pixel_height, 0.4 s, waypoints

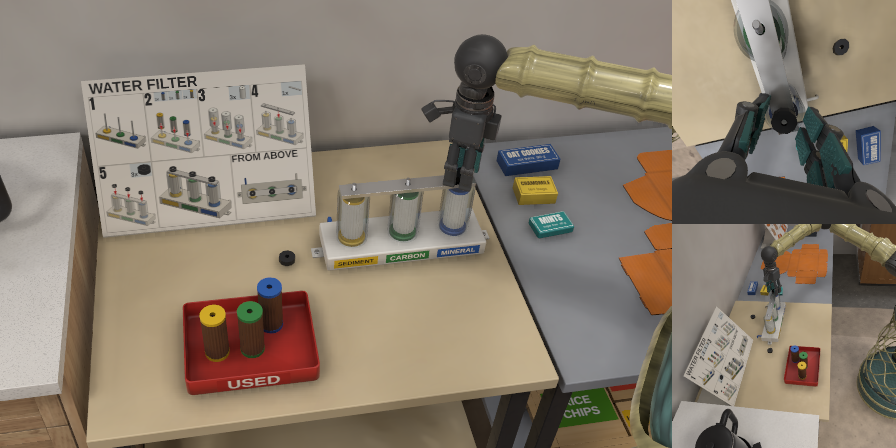R 252 954 1130, 0 100 0, 37 0 93, 46. Camera 1132, 2 70 72, 100 -2 0

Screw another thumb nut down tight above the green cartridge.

R454141225500485500500
